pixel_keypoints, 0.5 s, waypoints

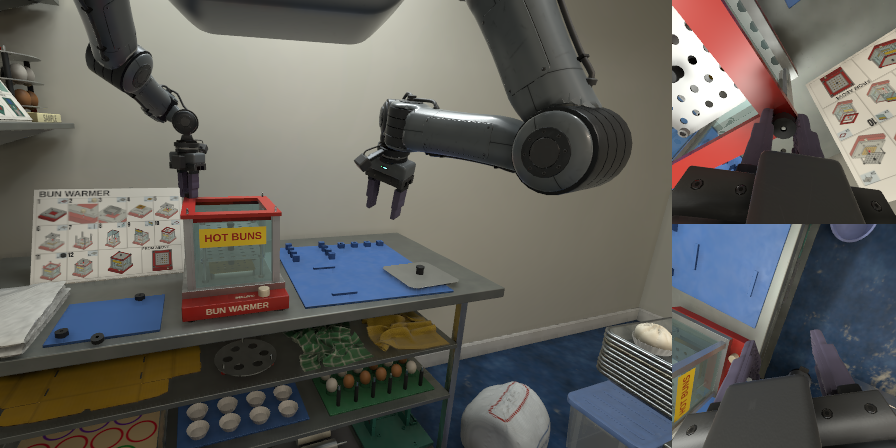R 110 -39 840, -8 83 56, 76 41 -51, 56. L -444 -92 1097, -5 97 24, -93 -14 35, 25. Base. Camera 482, 5 -97 -25

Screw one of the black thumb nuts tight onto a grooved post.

R555402500 L351393500346452503361454497 B500500500
